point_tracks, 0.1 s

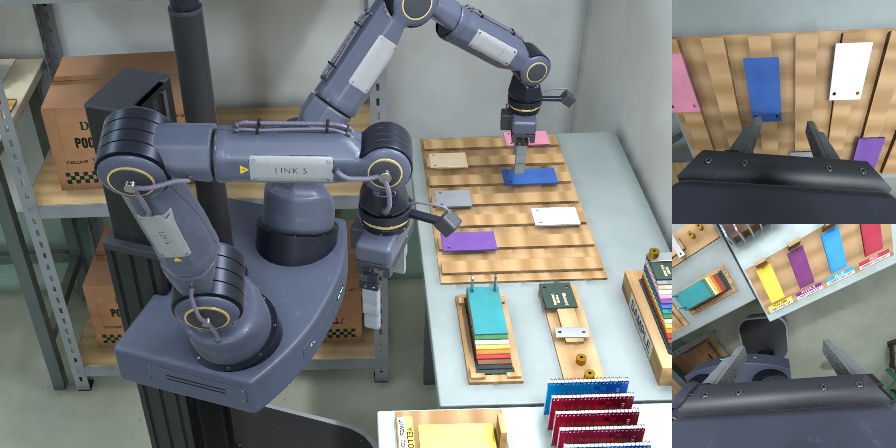R 69 93 1287, 4 79 61, -34 58 -74, 110. L 389 -139 1969, 3 80 60, -12 60 -79, 64. Base. Camera 1170, -4 -79 -61
0: (384.5, 221.5, 1.214)
1: (398.3, 261.7, 1.335)
2: (370.4, 321.1, 1.239)
10: (522.9, 108.3, 1.897)
11: (518.5, 168.5, 1.936)
12: (517.1, 147.1, 2.002)
base: (0.000, 0.000, 0.000)

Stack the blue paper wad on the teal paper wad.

0: (384.6, 221.5, 1.214)
1: (398.3, 261.7, 1.335)
2: (370.3, 321.1, 1.239)
10: (523.7, 110.4, 1.933)
11: (522.0, 169.4, 1.972)
12: (516.1, 148.2, 2.039)
